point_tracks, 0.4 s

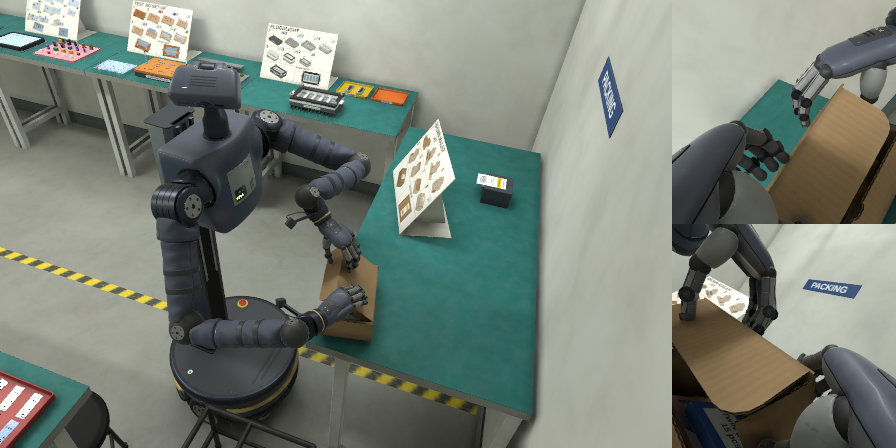R 39 223 1349, 47 21 86, 58 -80 -12, 52, tips 14 14 125, 20 81 125, 4 81 125, -13 79 121, -28 81 109. L 12 118 1407, 11 83 55, -79 -27 55, 57, tips 15 -11 124, 21 -84 125, 4 -83 125, -13 -79 122, -28 -81 109. Base. Camera 1956, 5 -76 -65
0: (328.5, 298.3, 1.246)
1: (341.5, 311.4, 1.353)
2: (356.3, 291.7, 1.344)
3: (0.014, 0.014, 0.125)
4: (0.020, 0.081, 0.125)
5: (0.004, 0.081, 0.125)
6: (-0.013, 0.079, 0.121)
7: (-0.028, 0.081, 0.109)
10: (334.7, 229.5, 1.341)
11: (328.8, 258.7, 1.429)
12: (349.6, 266.8, 1.386)
13: (0.015, -0.011, 0.124)
14: (0.021, -0.084, 0.125)
15: (0.004, -0.083, 0.125)
16: (-0.013, -0.079, 0.122)
17: (-0.028, -0.081, 0.109)
base: (0.000, 0.000, 0.000)

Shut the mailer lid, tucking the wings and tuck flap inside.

0: (331.9, 297.7, 1.252)
1: (343.5, 311.6, 1.361)
2: (360.4, 289.2, 1.350)
3: (0.016, 0.009, 0.124)
4: (0.021, 0.083, 0.125)
5: (0.004, 0.084, 0.125)
6: (-0.013, 0.084, 0.121)
7: (-0.027, 0.088, 0.109)
10: (334.9, 229.8, 1.342)
11: (329.3, 259.1, 1.429)
12: (349.4, 266.9, 1.387)
13: (0.015, -0.012, 0.124)
14: (0.021, -0.081, 0.125)
15: (0.004, -0.082, 0.125)
16: (-0.013, -0.078, 0.122)
